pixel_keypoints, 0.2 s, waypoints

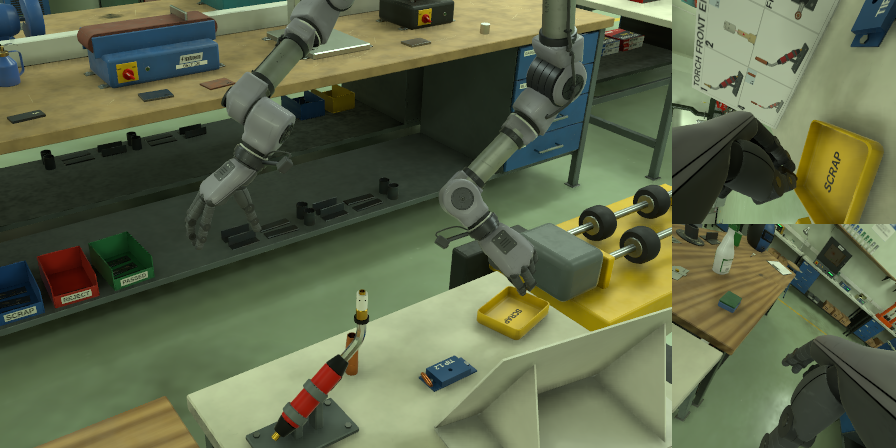R -203 18 1399, 0 87 49, -88 23 -41, 96, tips 15 -12 123, 26 105 124, 5 106 125, -16 106 122, -40 102 103. L 371 125 1507, 47 61 63, -47 -44 77, 0, tips 15 -39 124, 21 -56 126, 5 -52 124, -12 -43 56, -28 -40 51. Camera 1685, 0 -87 -49

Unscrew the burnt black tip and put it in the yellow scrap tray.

R386426500419502500361524500 L661551507678599506684607506t503489496i499513495m500500500r500501501l500501500
